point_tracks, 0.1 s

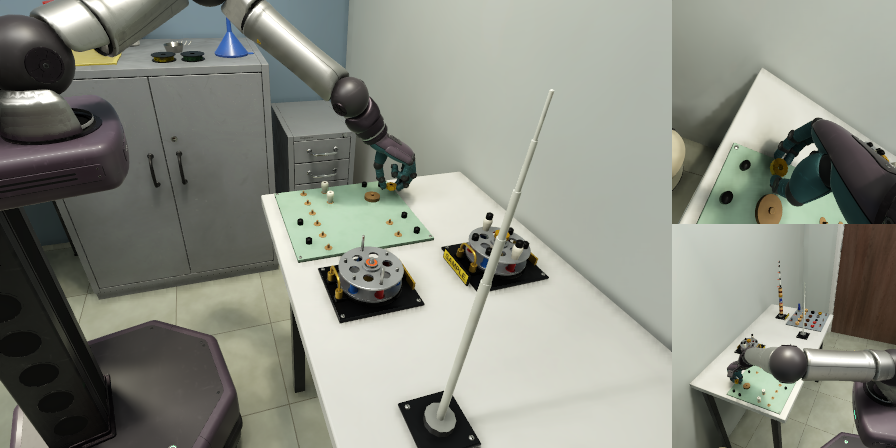R 131 -94 942, -4 82 57, 99 -3 11, 20, tips 15 28 124, 24 63 126, 6 63 125, -10 40 62, -21 39 56. Base. Camera 486, 4 -82 -57
0: (397.3, 134.2, 0.873)
1: (382.5, 182.9, 0.940)
2: (399.2, 182.5, 0.944)
3: (0.015, 0.028, 0.124)
4: (0.024, 0.063, 0.126)
5: (0.006, 0.063, 0.125)
6: (-0.010, 0.040, 0.062)
7: (-0.021, 0.039, 0.056)
base: (0.000, 0.000, 0.000)

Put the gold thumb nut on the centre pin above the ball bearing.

0: (397.9, 122.8, 0.816)
1: (385.4, 175.6, 0.883)
2: (396.4, 175.0, 0.887)
3: (0.015, 0.035, 0.123)
4: (0.023, 0.059, 0.125)
5: (0.006, 0.060, 0.124)
6: (-0.010, 0.040, 0.060)
7: (-0.021, 0.040, 0.054)
